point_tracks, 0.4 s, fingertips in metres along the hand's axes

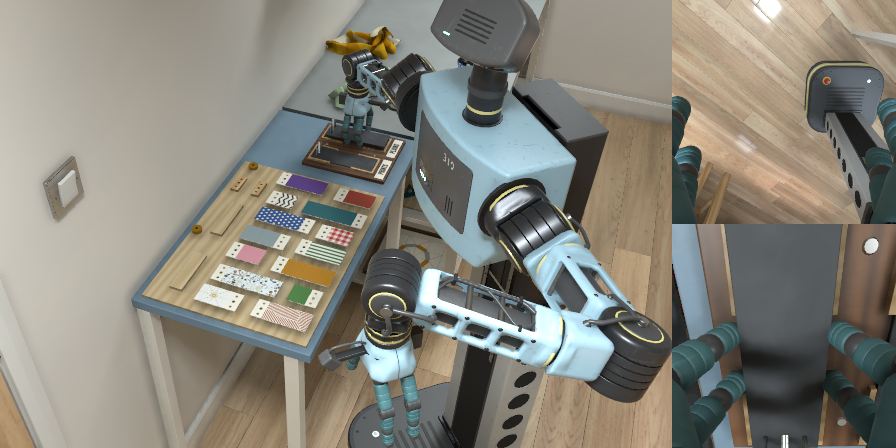R 61 -251 2153, 1 75 66, -35 62 -70, 50, tips 19 -33 131, 19 34 131, -19 33 131, -19 -33 131. L 63 237 1069, -1 74 67, -35 -63 69, 112, tips 19 66 131, 19 -66 131, -19 -66 131, -19 66 131. Base. Camera 1288, 2 -74 -67
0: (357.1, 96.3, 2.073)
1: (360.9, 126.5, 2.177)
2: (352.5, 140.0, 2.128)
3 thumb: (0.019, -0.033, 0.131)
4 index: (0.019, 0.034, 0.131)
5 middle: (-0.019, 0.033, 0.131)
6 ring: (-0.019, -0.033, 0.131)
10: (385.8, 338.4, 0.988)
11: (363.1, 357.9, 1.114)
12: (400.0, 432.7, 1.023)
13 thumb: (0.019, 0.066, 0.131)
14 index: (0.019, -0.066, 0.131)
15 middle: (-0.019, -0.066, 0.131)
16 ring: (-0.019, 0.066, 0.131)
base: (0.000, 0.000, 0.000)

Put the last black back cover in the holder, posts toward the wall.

0: (356.0, 97.7, 2.078)
1: (359.1, 129.2, 2.176)
2: (352.3, 139.8, 2.138)
3 thumb: (0.019, -0.020, 0.128)
4 index: (0.019, 0.012, 0.126)
5 middle: (-0.019, 0.013, 0.126)
6 ring: (-0.019, -0.012, 0.126)
10: (385.9, 338.5, 0.988)
11: (363.1, 358.0, 1.114)
12: (400.0, 432.8, 1.023)
